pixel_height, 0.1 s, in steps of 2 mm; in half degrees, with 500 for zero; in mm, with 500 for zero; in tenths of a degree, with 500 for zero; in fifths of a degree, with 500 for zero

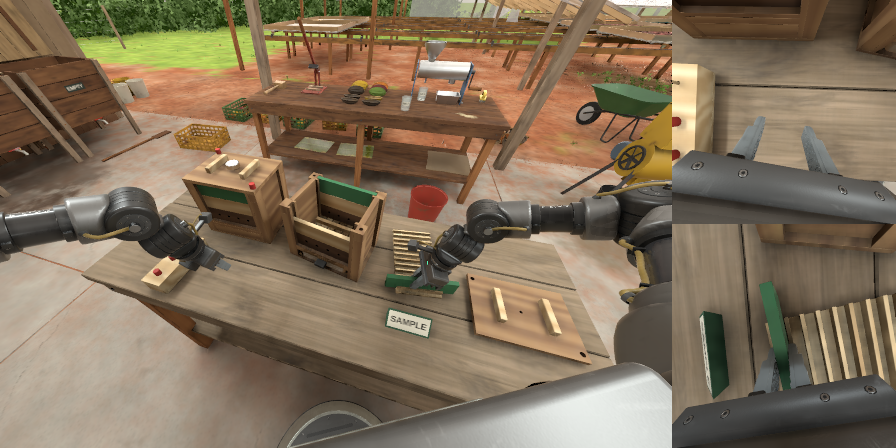R 241 617 360, -30 95 5, 13 -1 99, 14. L -350 552 389, 5 94 34, 89 11 -44, 52. Base. Head -11 45. Camera 1480, 0 71 70, 100 0 0

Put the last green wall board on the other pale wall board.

R414279437500500500486 B500500500 E500500
